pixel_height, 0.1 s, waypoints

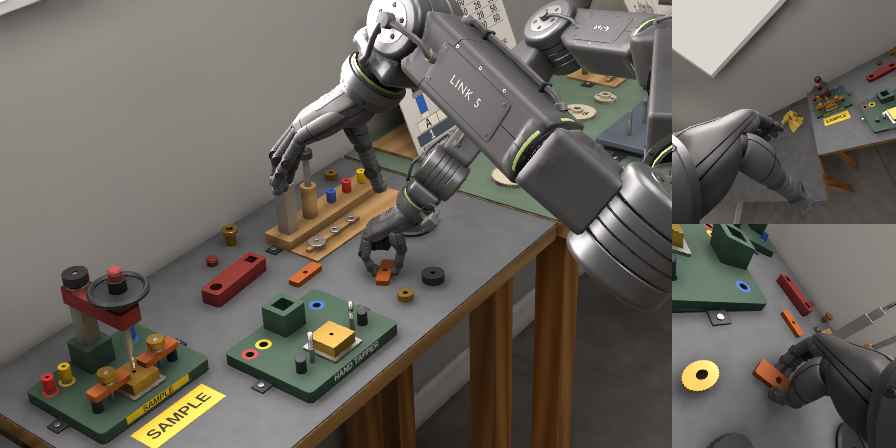R 14 997 1573, 0 100 0, -98 0 21, 20, tips 12 22 105, 20 55 106, 6 55 106, -8 34 56, -18 33 51. L -41 538 1023, 0 100 0, 97 0 -26, 81, tips 13 10 103, 18 -89 104, 3 -90 105, -11 -90 102, -24 -88 86. Base. Camera 1010, -3 50 87, 100 7 0

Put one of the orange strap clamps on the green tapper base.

R384268011501500500483t502520493i499491497m499491496r500500497l500500498 L330179472 B500500500
